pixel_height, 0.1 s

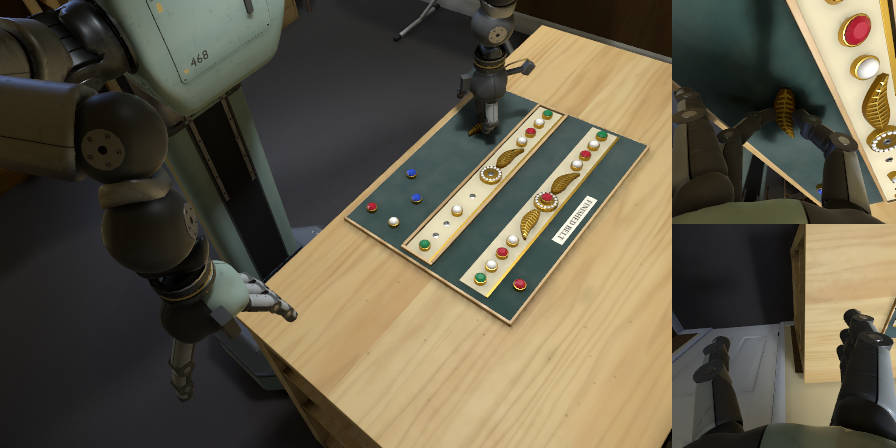R -209 559 271, 0 100 0, 69 0 72, 126, tips 0 -75 145, 23 74 147, 0 74 147, -23 74 147. L 207 792 867, 0 100 -1, 14 -1 -99, 17, tips 0 19 146, 23 -95 135, 0 -16 147, -23 -97 133. Base. Camera 822, -12 78 61, 99 15 0

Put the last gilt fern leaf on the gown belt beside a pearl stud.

R232343263 L482121029501500500485t500497500i500496496m500503499 B500500500
